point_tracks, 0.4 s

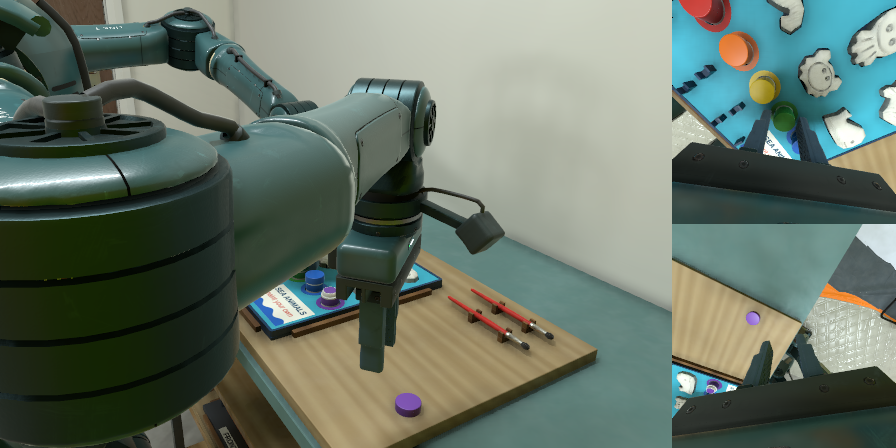R 39 111 513, -1 93 38, -33 35 -87, 33. L -56 54 851, 0 93 38, 97 9 -22, 35. Base. Camera 431, 1 -93 -38
0: (382.6, 223.1, 0.468)
1: (384.9, 328.6, 0.536)
2: (369.6, 359.6, 0.490)
10: (296.8, 183.9, 0.806)
11: (316.0, 260.5, 0.845)
12: (281.5, 256.6, 0.857)
base: (0.000, 0.000, 0.000)

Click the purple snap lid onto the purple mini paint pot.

0: (382.6, 223.2, 0.468)
1: (384.9, 328.7, 0.536)
2: (369.6, 359.7, 0.490)
10: (285.0, 150.4, 0.805)
11: (304.8, 228.7, 0.844)
12: (270.4, 225.3, 0.856)
